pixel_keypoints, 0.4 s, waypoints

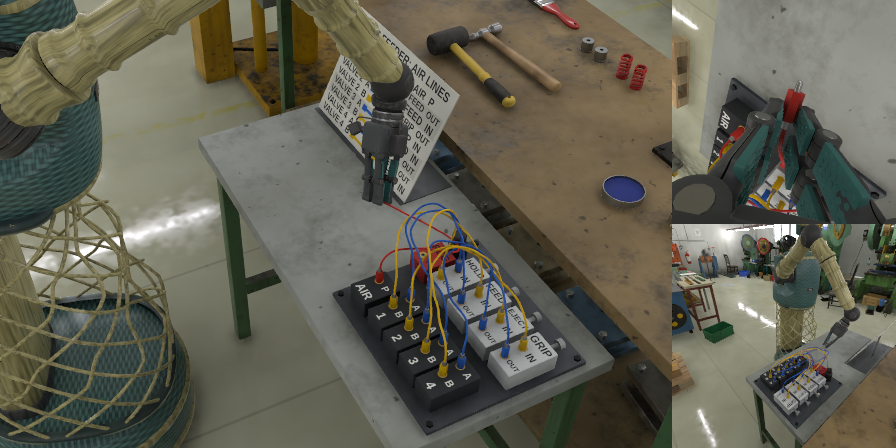R 86 -62 1775, -11 96 26, 75 -9 66, 13. Base. Camera 2052, 0 -73 -69

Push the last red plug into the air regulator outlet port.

R567382507572469484579469478
